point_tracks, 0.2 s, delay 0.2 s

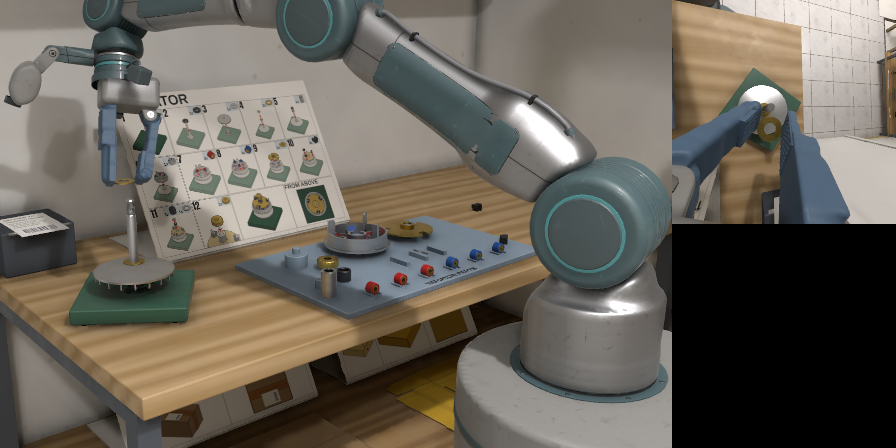R -314 -68 1174, 3 98 -18, -91 -5 -41, 29. Base. Camera 460, 1 -96 -28
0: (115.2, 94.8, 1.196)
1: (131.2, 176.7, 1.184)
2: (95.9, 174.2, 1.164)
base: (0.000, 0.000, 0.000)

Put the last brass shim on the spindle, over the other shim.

0: (117.0, 98.9, 1.187)
1: (132.2, 181.4, 1.175)
2: (98.5, 179.1, 1.156)
